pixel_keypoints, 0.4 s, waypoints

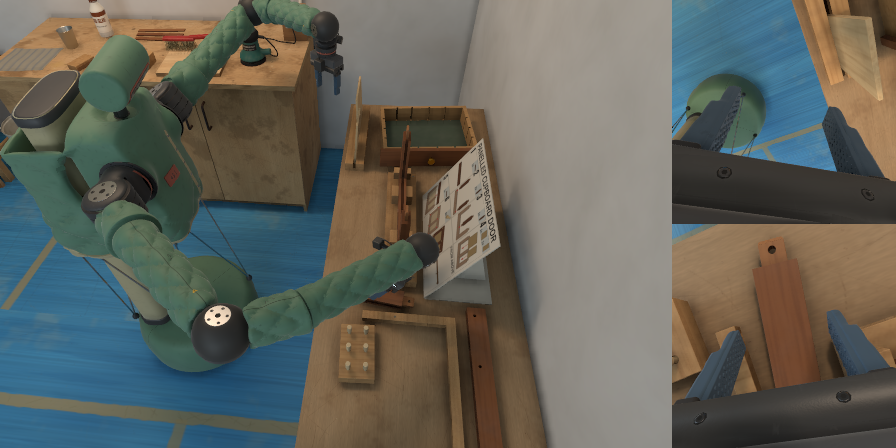R 112 166 1217, -46 49 74, 26 -73 64, 74. L -28 -477 1512, 3 66 75, 73 49 -47, 74. Base. Camera 1096, -3 -66 -75

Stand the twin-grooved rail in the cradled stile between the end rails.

R550575541524620539531580537 L490245500501301500482287500 B500500500
